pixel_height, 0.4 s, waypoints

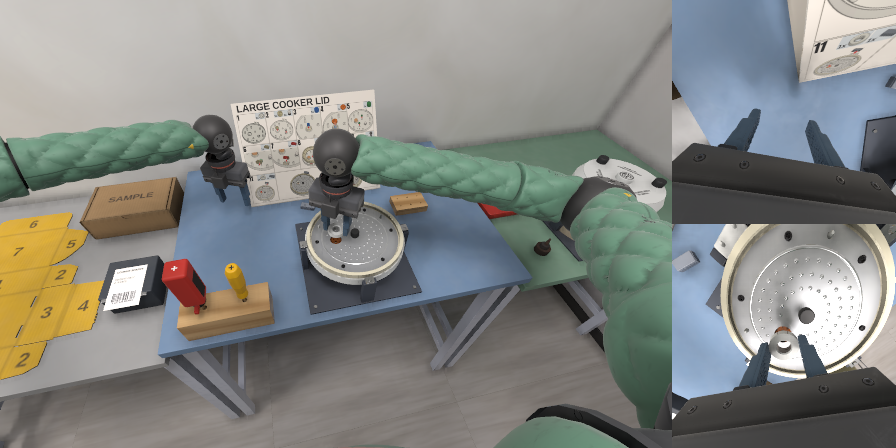R 2 546 478, 0 100 0, 93 0 -37, 39. L -287 606 636, 1 100 0, 98 -1 -21, 64. Base. Head -10 48. Camera 682, 0 75 67, 100 0 0

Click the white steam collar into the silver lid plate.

R335227134498500501462 L234198077 B500500500
